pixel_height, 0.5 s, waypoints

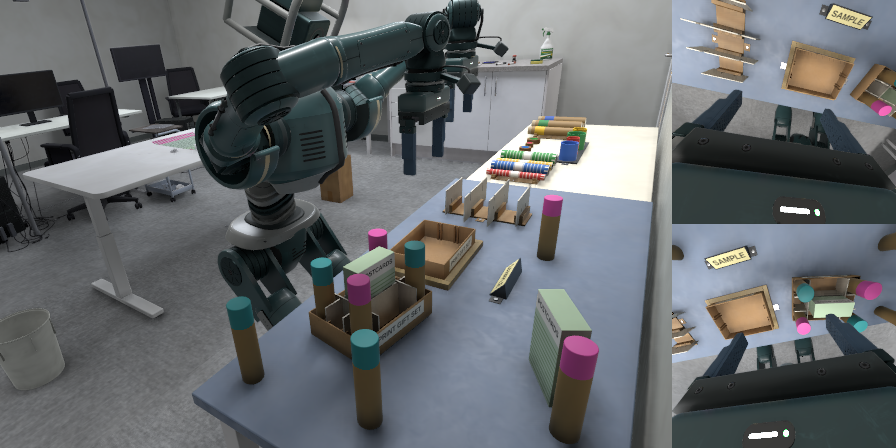R 144 221 752, 0 100 0, -57 0 -82, 110. L 276 192 1025, 0 100 0, -57 0 -82, 110. Base. Camera 527, -3 41 91, 100 8 0

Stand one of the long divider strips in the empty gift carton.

R423158307500500500500 L457110335500500500500 B514504500
